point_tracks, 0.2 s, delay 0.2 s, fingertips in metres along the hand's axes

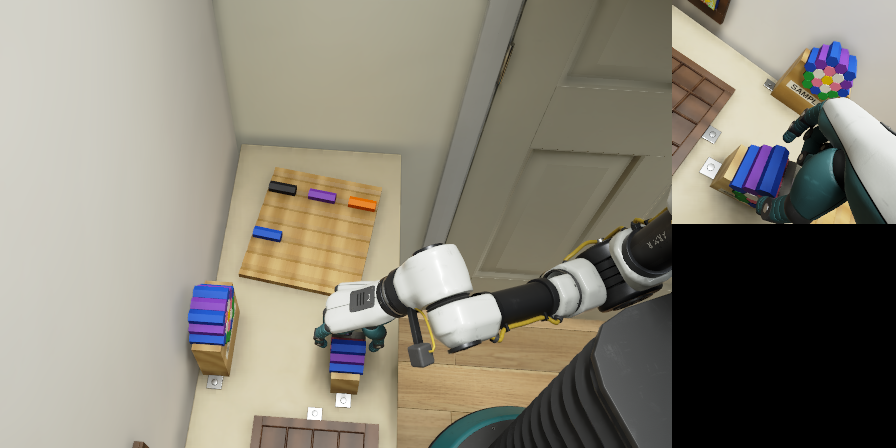R 18 182 966, -4 57 82, -100 -7 0, 42, tips 15 7 125, 15 85 125, 6 43 74, -10 41 64, -22 40 56. Camera 1040, 2 -53 -85
0: (351.6, 306.0, 0.868)
1: (367.2, 344.2, 0.966)
2: (326.7, 341.2, 0.966)
3 thumb: (0.015, 0.007, 0.125)
4 index: (0.015, 0.085, 0.125)
5 middle: (0.006, 0.043, 0.074)
6 ring: (-0.010, 0.041, 0.064)
7 little: (-0.022, 0.040, 0.056)

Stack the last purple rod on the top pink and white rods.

0: (346.2, 272.7, 0.856)
1: (362.9, 314.7, 0.953)
2: (322.2, 311.2, 0.955)
3 thumb: (0.015, 0.009, 0.125)
4 index: (0.015, 0.086, 0.125)
6 ring: (-0.010, 0.040, 0.066)
7 little: (-0.022, 0.039, 0.059)
